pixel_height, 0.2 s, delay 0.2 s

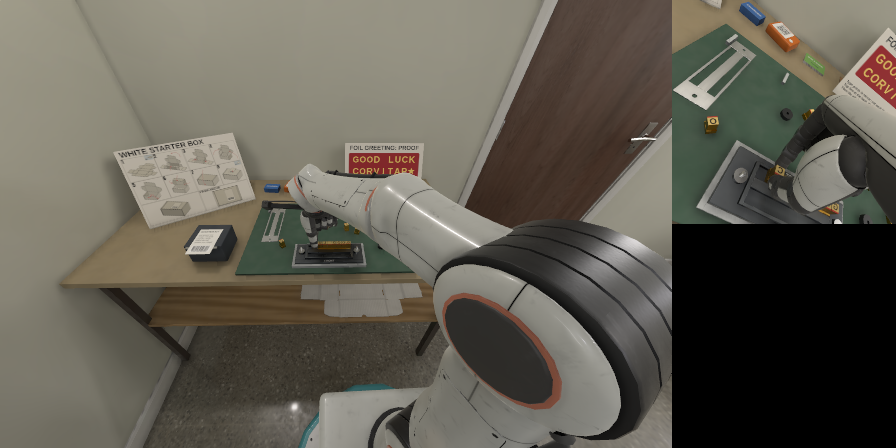R -69 522 538, 0 100 -8, 3 8 100, 0, tips 21 52 176, 23 82 178, 10 63 89, -14 60 80, -31 60 72. Base. Head -3 40. Camera 590, 0 64 77, 100 0 0

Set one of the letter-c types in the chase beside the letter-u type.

R314241064510499495500t502513496i502487496m500500500r500500500l501499501 B500500500
